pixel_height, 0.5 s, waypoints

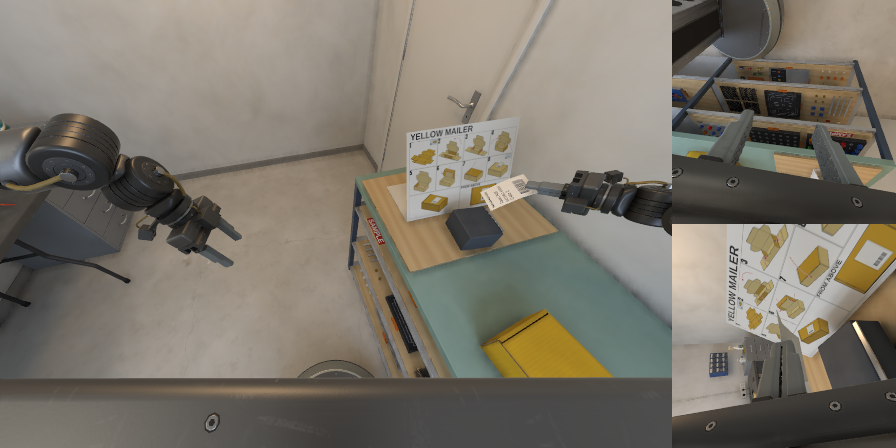R 535 419 458, -64 36 68, 50 87 1, 0. L -244 445 276, 43 90 -5, -3 7 100, 64. Base. Head 0 52. Camera 652, 0 79 62, 100 0 0

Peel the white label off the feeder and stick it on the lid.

R564137364500556500499 L230248206 B500500500
